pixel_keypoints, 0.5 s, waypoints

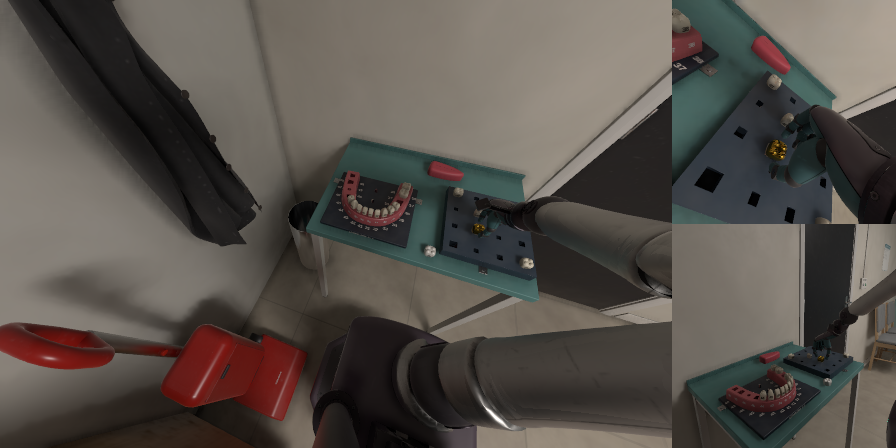R 434 7 667, 0 56 83, 33 -78 53, 26, tips 15 18 124, 15 76 125, 6 43 74, -10 41 66, -21 39 60. Base. Camera 1416, 0 -56 -83

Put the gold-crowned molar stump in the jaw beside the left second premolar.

R667467511643512514643497506t500502500i500498500m500500499r500500499l500500500
